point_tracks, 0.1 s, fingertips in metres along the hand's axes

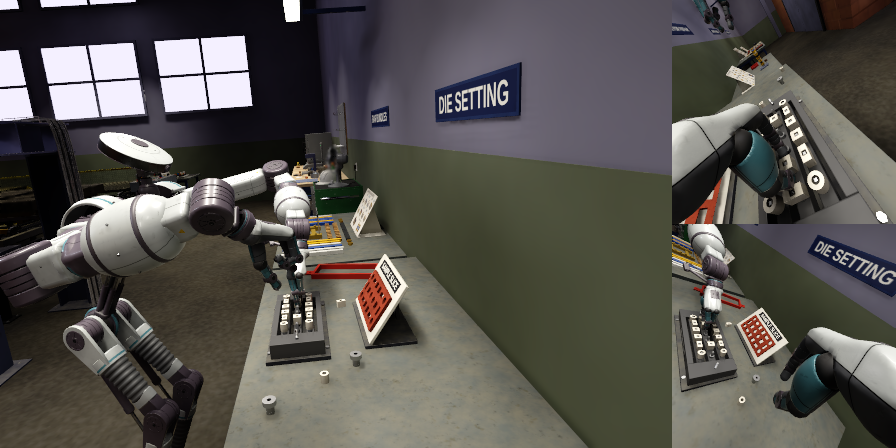R -120 121 948, 22 91 35, 68 -40 62, 9, tips 21 37 153, 24 80 155, 8 54 93. L -133 260 1452, 8 98 17, -10 -17 98, 14, tips 22 -32 153, 24 -80 154, 9 -55 79. Base. Camera 1497, -8 -97 -22
0: (267.7, 228.5, 0.906)
1: (277.2, 279.5, 0.939)
2: (287.0, 273.4, 0.957)
3 thumb: (0.021, 0.037, 0.153)
4 index: (0.024, 0.080, 0.155)
5 middle: (0.008, 0.054, 0.093)
10: (293.2, 264.4, 1.431)
11: (296.6, 296.0, 1.469)
12: (296.6, 299.4, 1.435)
13 thumb: (0.022, -0.032, 0.153)
14 index: (0.024, -0.080, 0.154)
15 middle: (0.009, -0.055, 0.079)
base: (0.000, 0.000, 0.000)

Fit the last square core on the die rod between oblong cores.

0: (267.8, 228.3, 0.906)
1: (277.1, 279.4, 0.939)
2: (287.0, 273.2, 0.958)
3 thumb: (0.022, 0.037, 0.153)
4 index: (0.023, 0.079, 0.155)
5 middle: (0.009, 0.055, 0.093)
10: (292.9, 260.8, 1.428)
11: (296.2, 292.4, 1.468)
12: (296.3, 296.0, 1.431)
13 thumb: (0.022, -0.028, 0.153)
15 middle: (0.009, -0.054, 0.079)
